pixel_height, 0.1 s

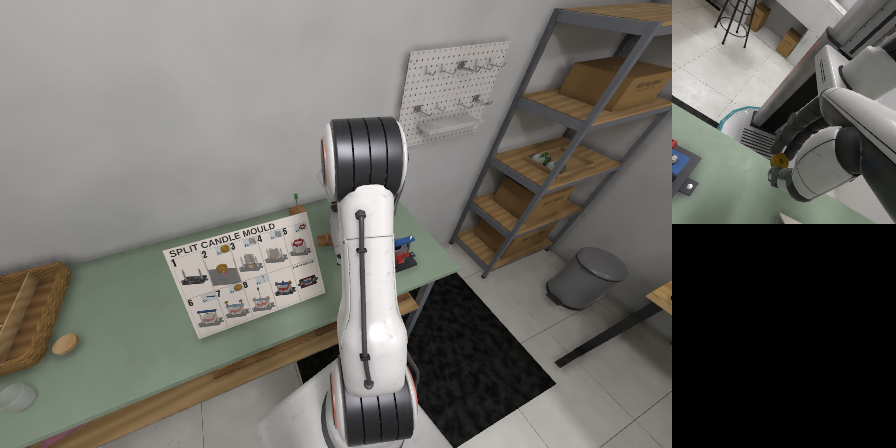R 67 689 513, 0 100 -1, 37 -1 -93, 17, tips 21 46 176, 34 82 178, 9 86 178, -14 61 79, -31 60 72. Base. Head -36 45. Camera 842, 0 70 71, 100 0 0

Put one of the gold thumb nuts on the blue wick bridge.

R356264153500500500485t502519494i498492497m499490496r500500500l501499500 B495481500
